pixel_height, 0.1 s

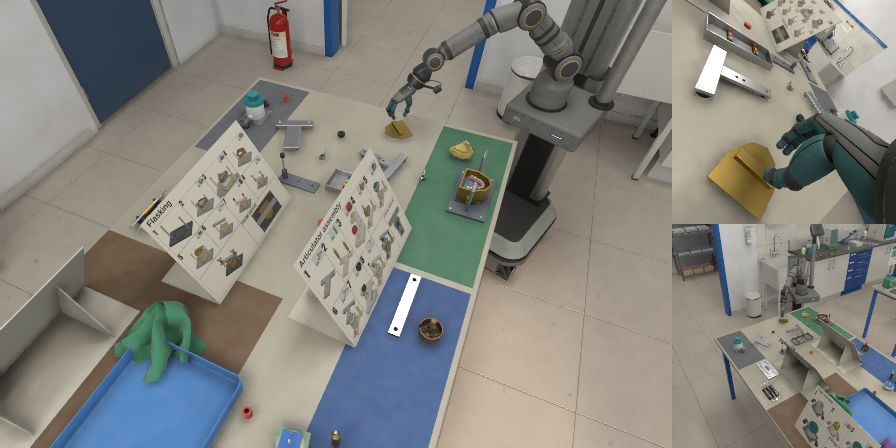R 220 955 1296, 0 100 0, -95 0 -31, 30, tips 13 18 104, 17 61 105, 4 61 105. Base. Camera 1032, -1 77 64, 100 1 0

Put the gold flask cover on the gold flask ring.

R398117065500499500501t500499500i500500500m500500500 B500500500
